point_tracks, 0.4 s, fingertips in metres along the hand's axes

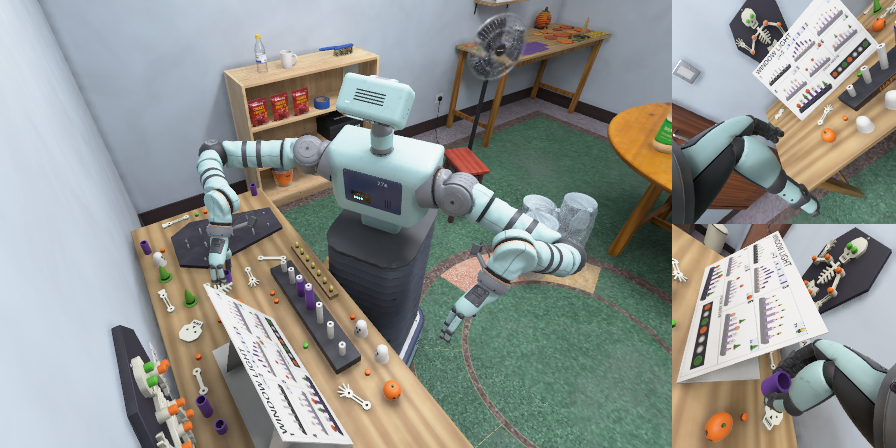R -299 141 1008, 1 76 64, -18 64 -75, 21, tips 13 20 104, 20 54 106, 5 53 105. L 272 222 822, 2 76 65, 80 -40 45, 81, tips 13 10 103, 18 -89 104, 3 -90 105. Base. Camera 957, -2 -76 -65
0: (214.6, 242.9, 0.930)
1: (227.4, 269.8, 1.023)
2: (221.2, 281.1, 0.992)
3 thumb: (0.013, 0.020, 0.104)
4 index: (0.020, 0.054, 0.106)
5 middle: (0.005, 0.053, 0.105)
10: (470.6, 288.5, 0.744)
11: (473.2, 312.1, 0.844)
12: (443.5, 336.0, 0.799)
13 thumb: (0.013, 0.010, 0.103)
14 index: (0.018, -0.089, 0.104)
15 middle: (0.003, -0.090, 0.105)
base: (0.000, 0.000, 0.000)

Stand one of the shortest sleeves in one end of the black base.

0: (230.7, 243.5, 0.905)
1: (241.9, 271.6, 0.997)
2: (236.6, 282.1, 0.968)
3 thumb: (0.013, 0.022, 0.104)
4 index: (0.019, 0.051, 0.105)
10: (470.8, 288.4, 0.744)
11: (473.4, 312.1, 0.844)
12: (443.7, 335.9, 0.799)
